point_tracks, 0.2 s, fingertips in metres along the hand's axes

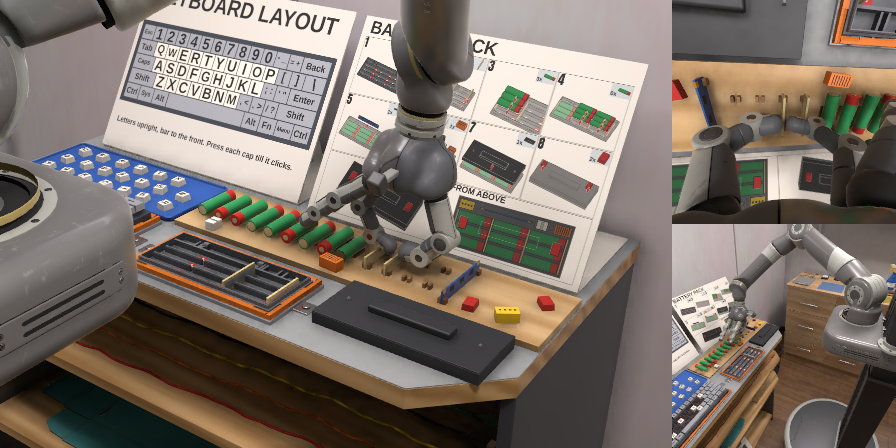R 79 39 1214, -12 86 49, -81 -37 45, 4, tips 0 -14 157, 30 124 157, 0 13 160, -30 124 157. Base. Camera 589, 2 -90 -43
0: (410.5, 170.4, 1.155)
1: (403.6, 256.5, 1.209)
2: (388.1, 249.4, 1.219)
3 thumb: (0.000, -0.014, 0.157)
4 index: (0.030, 0.124, 0.157)
5 middle: (0.000, 0.013, 0.160)
6 ring: (-0.030, 0.124, 0.157)
base: (0.000, 0.000, 0.000)

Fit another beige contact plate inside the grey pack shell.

0: (410.1, 173.2, 1.157)
1: (403.4, 259.0, 1.210)
2: (387.7, 251.8, 1.221)
3 thumb: (0.000, -0.015, 0.157)
5 middle: (0.000, 0.012, 0.160)
